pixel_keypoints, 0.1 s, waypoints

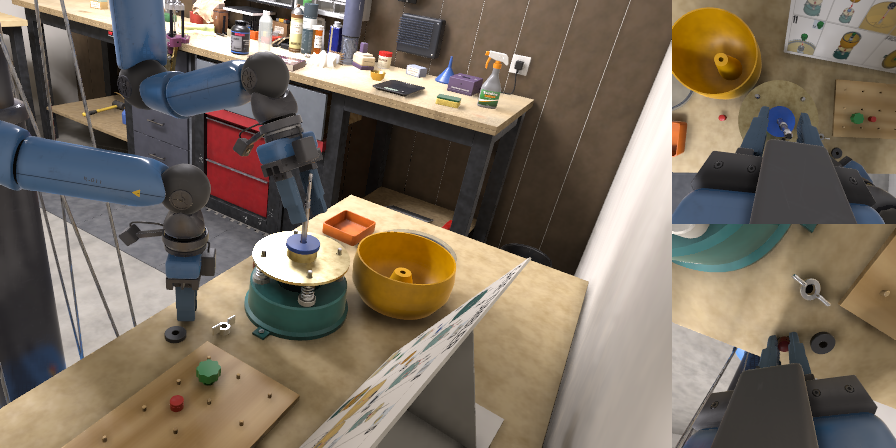R -252 143 857, -12 87 47, 13 48 -87, 17. L -46 -21 831, 29 94 15, -61 31 -73, 42. Camera 572, 12 -88 -47

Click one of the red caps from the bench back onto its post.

R350535500353620491351630508 L449375500459489499484471503
